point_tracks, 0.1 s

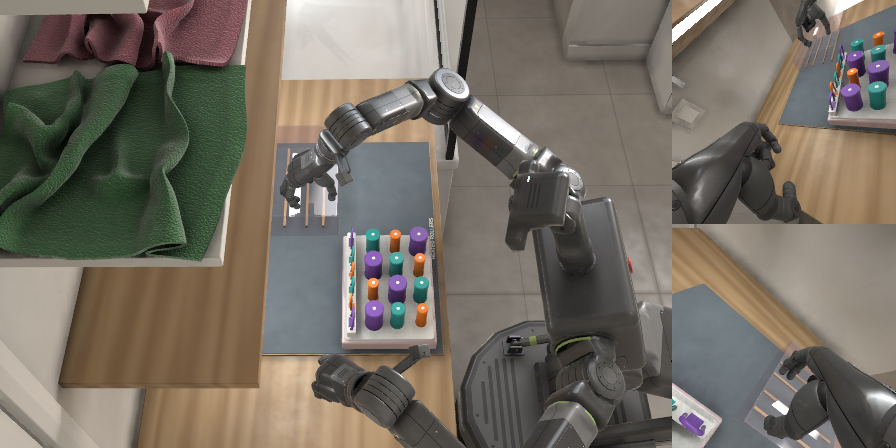R -49 -54 1651, 15 54 83, -99 15 8, 60, tips 15 8 124, 23 83 125, 6 83 125, -10 40 66, -21 39 59. L 17 294 1367, 3 55 83, 70 59 -41, 27, tips 16 -18 107, 16 -76 108, 6 -43 74, -10 -40 66, -21 -39 60. Base. Camera 2328, -3 -55 -83
0: (301.2, 163.7, 1.552)
1: (330.3, 195.0, 1.648)
2: (293.3, 200.6, 1.655)
3: (0.015, 0.008, 0.124)
4: (0.023, 0.083, 0.125)
5: (0.006, 0.083, 0.125)
6: (-0.010, 0.040, 0.066)
7: (-0.021, 0.039, 0.059)
10: (343.0, 362.7, 1.267)
11: (354.0, 399.1, 1.358)
12: (335.2, 381.0, 1.377)
13: (0.016, -0.018, 0.107)
14: (0.016, -0.076, 0.108)
15: (0.006, -0.043, 0.074)
16: (-0.010, -0.040, 0.066)
17: (-0.021, -0.039, 0.060)
base: (0.000, 0.000, 0.000)

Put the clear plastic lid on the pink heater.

0: (297.8, 151.3, 1.568)
1: (323.3, 184.0, 1.666)
2: (290.2, 187.8, 1.671)
3: (0.015, 0.012, 0.124)
4: (0.023, 0.078, 0.125)
5: (0.006, 0.078, 0.125)
6: (-0.010, 0.040, 0.067)
7: (-0.022, 0.039, 0.059)
10: (343.0, 362.6, 1.267)
11: (354.0, 399.0, 1.358)
12: (335.1, 380.8, 1.377)
13: (0.016, -0.017, 0.107)
15: (0.006, -0.044, 0.074)
16: (-0.010, -0.041, 0.065)
